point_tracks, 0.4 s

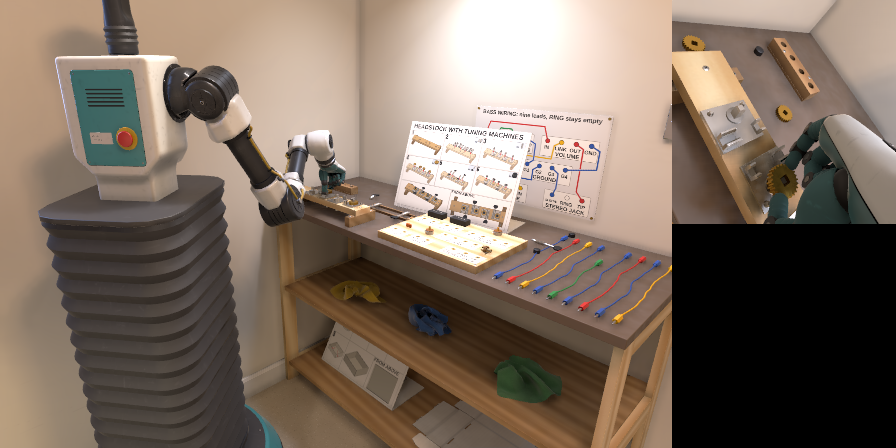R -25 -104 1580, 2 94 34, 33 -33 89, 14, tips 18 26 106, 18 67 108, 6 45 63, -10 42 56, -22 42 51. Base. Camera 510, -2 -94 -35
0: (326.9, 158.5, 1.539)
1: (326.2, 194.3, 1.565)
2: (329.5, 191.6, 1.595)
3: (0.018, 0.026, 0.106)
4: (0.018, 0.067, 0.108)
5: (0.006, 0.045, 0.063)
6: (-0.010, 0.042, 0.056)
7: (-0.022, 0.042, 0.051)
base: (0.000, 0.000, 0.000)

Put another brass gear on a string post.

0: (327.0, 158.4, 1.539)
1: (325.8, 194.6, 1.561)
2: (330.0, 191.2, 1.599)
3: (0.018, 0.020, 0.108)
4: (0.017, 0.072, 0.108)
7: (-0.021, 0.041, 0.052)
